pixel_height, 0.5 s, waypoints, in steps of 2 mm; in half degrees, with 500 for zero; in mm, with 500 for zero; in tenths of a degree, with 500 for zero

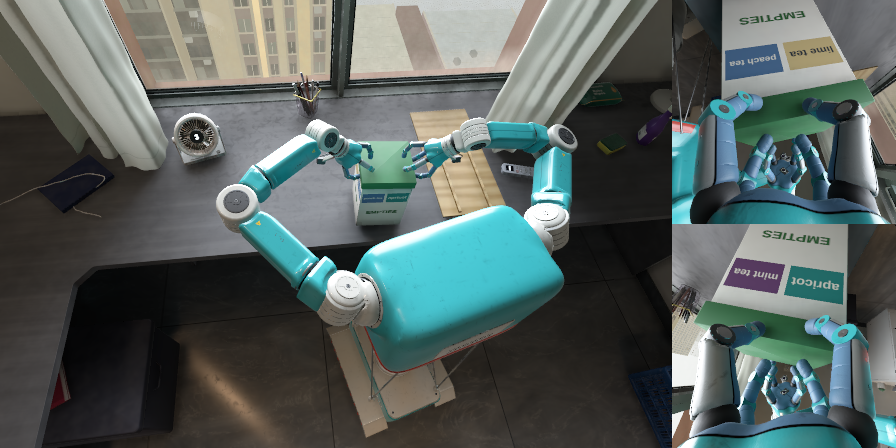R 264 904 739, -65 75 12, -50 -30 -81, 53, tips 0 -36 123, 39 0 123, 0 31 122, -31 0 122. L 122 904 731, 60 77 19, -61 28 74, 50, tips 0 35 122, 39 0 123, 0 -28 122, -28 0 122. Base. Camera 1930, 3 87 50, 100 -4 0

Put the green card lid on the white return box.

R408165508500500501501t500501500i496500500m500503500r497500500 L365166507501500498504t500499500i496500500m500496500r496500500 B500500500
